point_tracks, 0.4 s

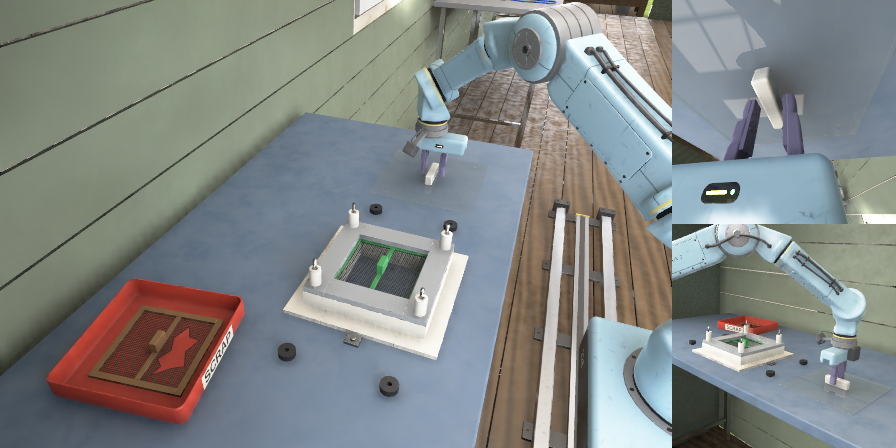R 206 -126 1133, 0 82 57, -92 -22 31, 28. Base. Camera 585, 0 -81 -58
0: (431.6, 117.5, 1.064)
1: (436.2, 169.2, 1.125)
2: (415.5, 165.4, 1.140)
base: (0.000, 0.000, 0.000)

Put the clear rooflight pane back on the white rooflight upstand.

0: (433.1, 121.1, 1.067)
1: (437.7, 172.5, 1.128)
2: (417.0, 168.6, 1.143)
